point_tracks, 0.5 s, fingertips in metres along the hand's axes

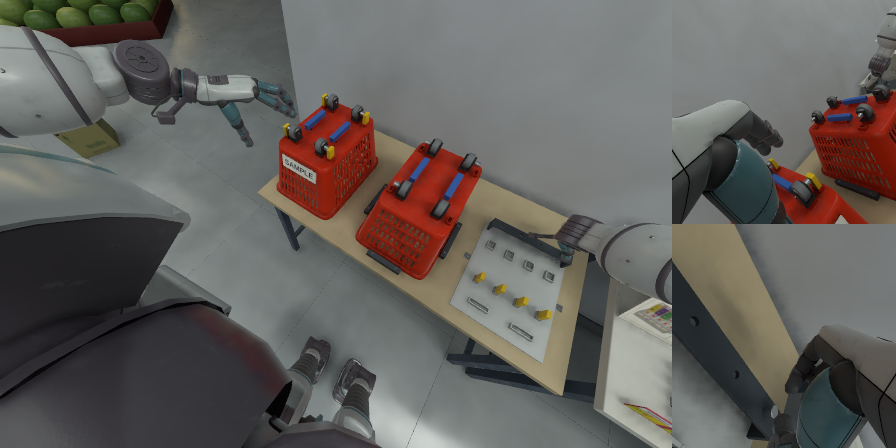R 820 95 791, 46 70 55, 60 -70 39, 14, tips 24 34 134, 26 83 135, 8 54 93. L -179 -259 594, 40 32 86, -85 49 21, 119, tips 21 14 152, 30 -130 154, 6 -130 154. Base. Camera 809, 0 -49 -87
0: (571.4, 226.6, 0.725)
1: (566.2, 253.6, 0.785)
2: (568.1, 246.3, 0.798)
3 thumb: (0.024, 0.034, 0.134)
4 index: (0.026, 0.083, 0.135)
5 middle: (0.008, 0.054, 0.093)
10: (231.5, 87.2, 0.491)
11: (247.5, 140.1, 0.609)
12: (288.6, 109.7, 0.579)
13 thumb: (0.021, 0.014, 0.152)
14 index: (0.030, -0.130, 0.154)
15 middle: (0.006, -0.130, 0.154)
base: (0.000, 0.000, 0.000)

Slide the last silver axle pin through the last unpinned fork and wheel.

0: (568.5, 231.9, 0.742)
1: (564.0, 257.9, 0.802)
2: (566.0, 250.6, 0.815)
10: (231.6, 87.1, 0.491)
11: (247.6, 140.0, 0.609)
12: (288.7, 109.6, 0.579)
